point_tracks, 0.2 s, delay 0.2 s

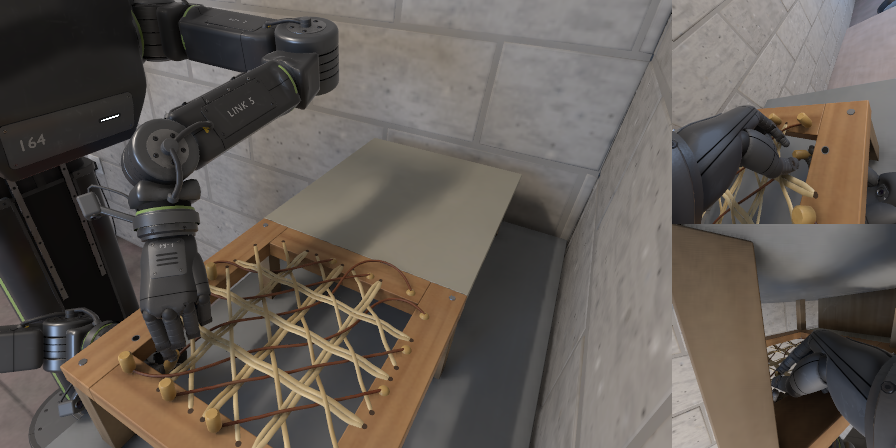R -196 169 470, 53 -10 -84, 85 9 52, 0, tips 12 32 105, 14 46 106, 6 38 53, -9 36 47, -18 35 43. L -181 129 446, -4 86 51, -31 -50 81, 9, tips 12 -24 105, 13 -55 105, 6 -36 62, -8 -34 55, -18 -33 50. Base. Camera 1261, 3 -83 -56
0: (150.7, 351.7, 0.571)
1: (156.6, 369.8, 0.465)
2: (174.9, 368.2, 0.475)
3: (0.012, 0.032, 0.105)
4: (0.014, 0.046, 0.106)
5: (0.006, 0.038, 0.053)
6: (-0.009, 0.036, 0.047)
7: (-0.018, 0.035, 0.043)
10: (150.2, 250.8, 0.384)
11: (171.1, 331.0, 0.458)
12: (170.5, 350.3, 0.434)
13: (0.012, -0.024, 0.105)
14: (0.013, -0.055, 0.105)
15: (0.006, -0.036, 0.062)
16: (-0.008, -0.034, 0.055)
17: (-0.018, -0.033, 0.050)
base: (0.000, 0.000, 0.000)

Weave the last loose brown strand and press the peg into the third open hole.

0: (150.6, 351.6, 0.571)
1: (156.5, 369.8, 0.464)
2: (174.9, 368.2, 0.475)
3: (0.014, 0.040, 0.102)
4: (0.016, 0.037, 0.102)
5: (0.006, 0.037, 0.053)
10: (151.7, 260.7, 0.391)
11: (171.5, 338.8, 0.463)
12: (170.9, 358.1, 0.440)
14: (0.013, -0.055, 0.106)
15: (0.006, -0.036, 0.063)
17: (-0.017, -0.033, 0.050)
